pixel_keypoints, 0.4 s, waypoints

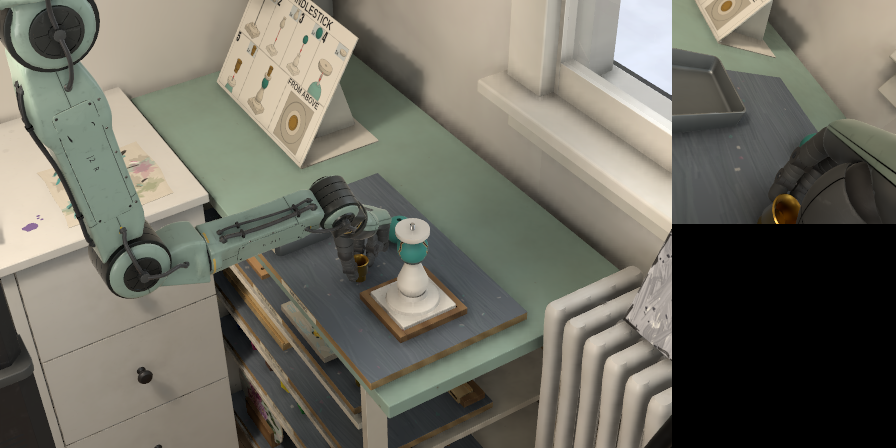R 40 72 2019, 5 79 62, 43 -57 70, 26, tips 19 32 149, 31 77 150, 8 78 150, -13 52 67. Camera 1356, -5 -79 -62

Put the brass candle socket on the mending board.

R518462492513557489527526495t501491500i500511500m500510500r500497507
